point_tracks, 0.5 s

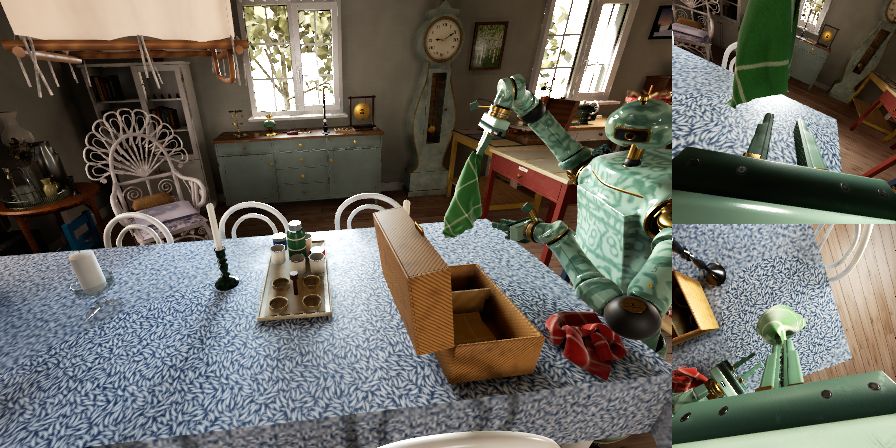R 507 -256 1114, -24 83 50, 2 -51 86, 2. L 579 -2 1120, -32 -18 93, 93 -26 27, 28. Base. Camera 683, -3 -90 -44
0: (496.1, 116.0, 1.054)
1: (480.3, 151.1, 1.105)
2: (477.9, 149.1, 1.123)
10: (529.0, 229.2, 1.009)
11: (504.0, 220.8, 1.127)
12: (493.4, 224.3, 1.114)
base: (0.000, 0.000, 0.000)

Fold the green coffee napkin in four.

0: (496.1, 116.1, 1.054)
1: (480.1, 151.0, 1.106)
2: (478.0, 149.2, 1.123)
10: (531.4, 226.4, 1.064)
11: (501.3, 214.6, 1.169)
12: (493.6, 221.4, 1.153)
